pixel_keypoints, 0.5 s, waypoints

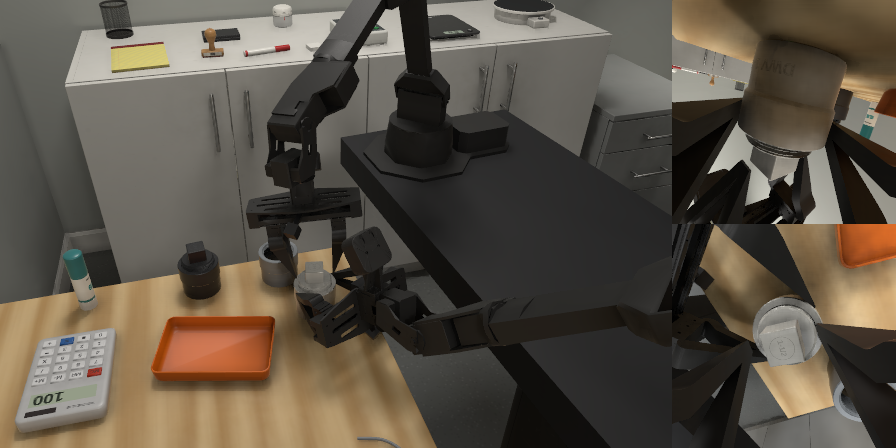R -31 59 786, 12 88 47, -99 11 4, 50. L -26 89 799, -66 -19 73, -73 39 -56, 59. Camera 573, 0 -82 -57

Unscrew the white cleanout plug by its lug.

R465446501492559502463564500 L540630500460610502500574499
